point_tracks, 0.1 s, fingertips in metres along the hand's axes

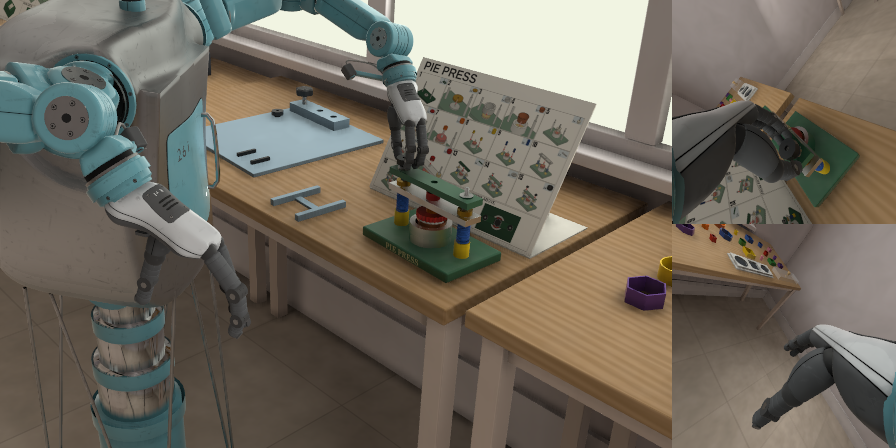R -151 86 843, -2 90 44, 92 19 -35, 96, tips 15 -12 123, 21 106 124, 4 106 125. L 128 -123 1504, -1 91 42, -41 -39 82, 36, tips 15 -21 124, 24 -72 126, 7 -72 125. Base. Camera 710, 1 -90 -44
0: (181.5, 200.8, 0.790)
1: (142.9, 293.3, 0.863)
2: (238.2, 318.4, 0.823)
3 thumb: (0.015, -0.012, 0.123)
4 index: (0.021, 0.106, 0.124)
5 middle: (0.004, 0.106, 0.125)
10: (406.9, 93.9, 1.453)
11: (396.8, 152.0, 1.527)
12: (411.2, 161.7, 1.481)
13 thumb: (0.015, -0.021, 0.124)
14 index: (0.024, -0.072, 0.126)
15 middle: (0.007, -0.072, 0.125)
base: (0.000, 0.000, 0.000)

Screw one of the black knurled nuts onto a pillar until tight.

0: (181.7, 200.6, 0.790)
1: (143.2, 293.2, 0.864)
2: (238.4, 318.3, 0.823)
10: (406.6, 94.0, 1.453)
11: (393.2, 153.1, 1.522)
12: (414.7, 161.0, 1.484)
15 middle: (0.007, -0.073, 0.125)
